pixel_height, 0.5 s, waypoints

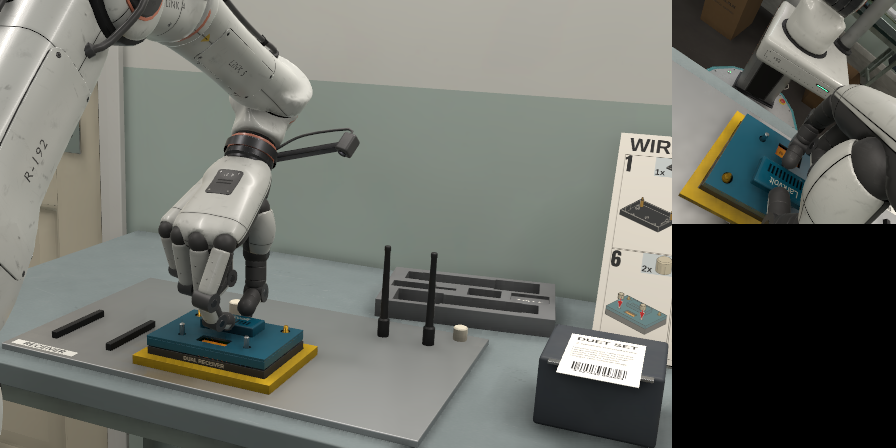R -106 349 917, 2 100 0, -40 1 -92, 13, tips 24 41 155, 25 88 157, 9 64 89, -14 61 80, -31 59 73. Base. Camera 396, 1 24 97, 100 -4 0

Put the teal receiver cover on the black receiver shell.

R232335033500500500487t501518492i503483491m500500500r500500500l501500500 B500500500
